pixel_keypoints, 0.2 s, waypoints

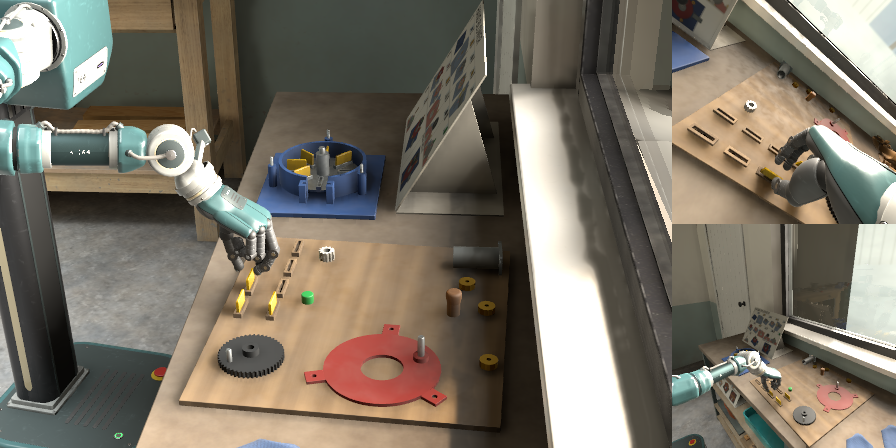R -135 60 1685, 2 87 49, 99 6 -15, 16, tips 14 31 125, 24 62 125, 6 62 125, -10 40 66, -21 39 59. Base. Camera 906, -3 -88 -47

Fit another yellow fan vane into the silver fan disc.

R408463504404564503423566503t500500500i500500500m500500500r500500500l500500500
